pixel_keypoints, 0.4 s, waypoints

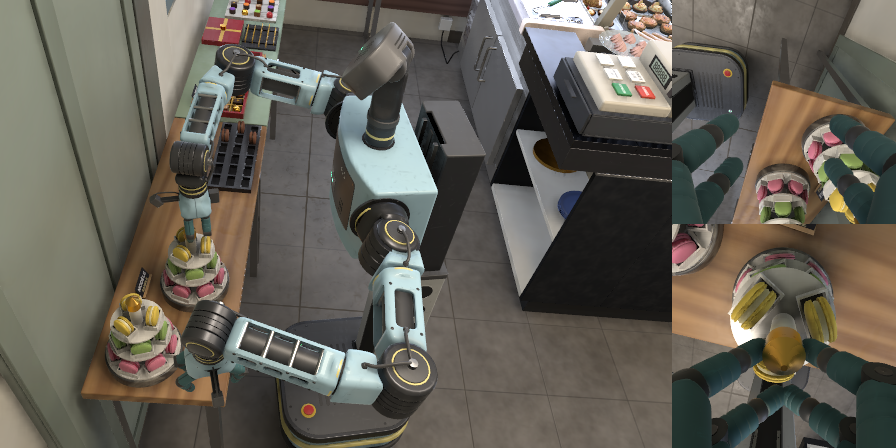R -319 16 1310, -11 67 73, -27 -73 63, 19, tips 19 -18 130, 19 18 130, -19 5 127, -19 -6 127. L -227 270 1036, -17 51 84, -95 13 -27, 63, tips 19 40 131, 19 -40 131, -19 -40 131, -19 40 131. Base. Camera 1203, 11 -68 -73

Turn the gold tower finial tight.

R357457495359518498364508492t500522490i500469483m500480488r500520488 L374687500t500500500i500500500m500500500r500500500 B500500500
